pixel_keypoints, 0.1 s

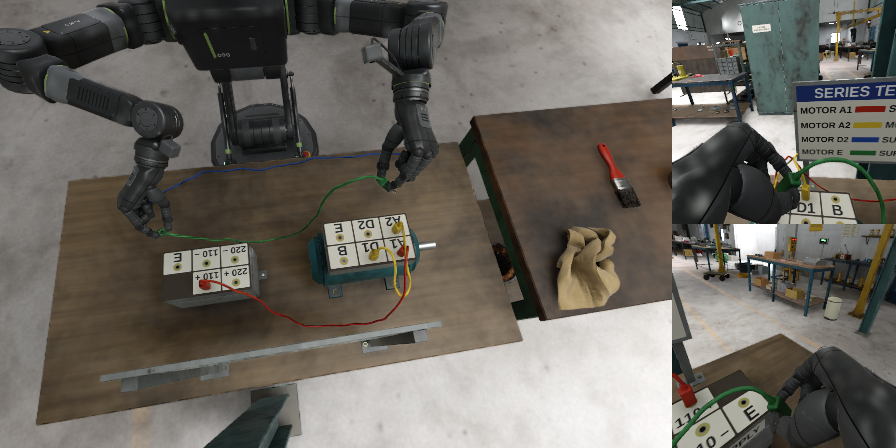R -372 12 708, 20 78 59, -76 51 -41, 4, tips 15 32 124, 16 59 126, 6 44 65, -10 42 58, -22 41 53. L 92 -77 600, -41 74 53, -54 -66 52, 5, tips 15 -32 124, 16 -59 125, 7 -45 66, -10 -41 59, -22 -41 53. Base. Camera 1647, 6 -35 -93

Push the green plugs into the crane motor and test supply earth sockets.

R292441496329516473320522478t501507498i501494498m500500500r500500500l501500499 L567372506521450482528460489t501494498i501507499m500500500r500500500l500500500 B500500500
